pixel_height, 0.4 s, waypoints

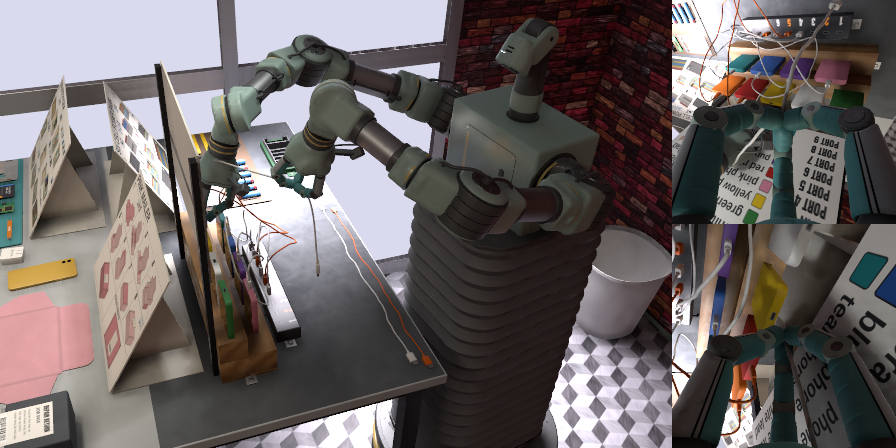R -253 850 1193, -28 96 -10, -94 -29 -19, 0, tips 0 -8 146, 7 4 147, -7 4 147. L -60 729 1122, -30 90 33, 64 44 -63, 0, tips 0 7 134, 7 -4 134, -6 -5 134. Base. Camera 1116, 2 59 81, 100 -3 0

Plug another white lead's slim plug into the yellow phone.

R205217258500500501500t500507496i489494493m511494493 L294186387500500499501t500493495i492505494m508505494 B500500500
